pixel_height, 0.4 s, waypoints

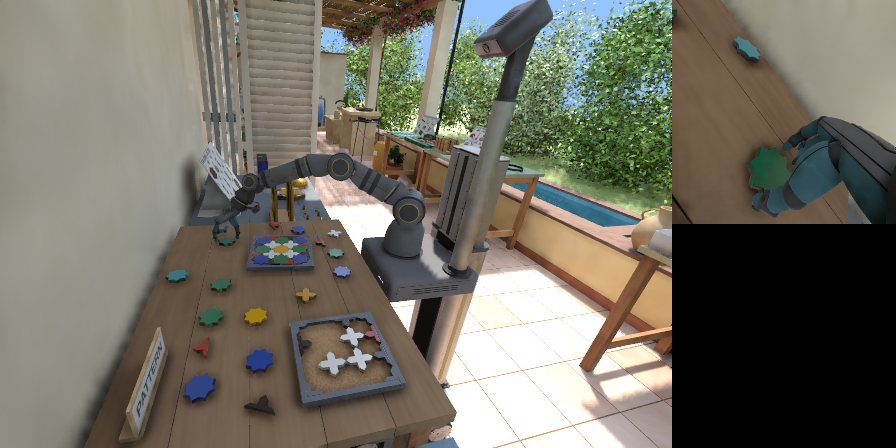R -354 538 957, 0 100 0, -91 0 -42, 39, tips 13 4 105, 12 75 105, 5 36 62. Base. Camera 561, 3 43 90, 100 -7 0

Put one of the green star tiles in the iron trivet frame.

R226238015500500500501t500500500i500500500m500500500 B500500500
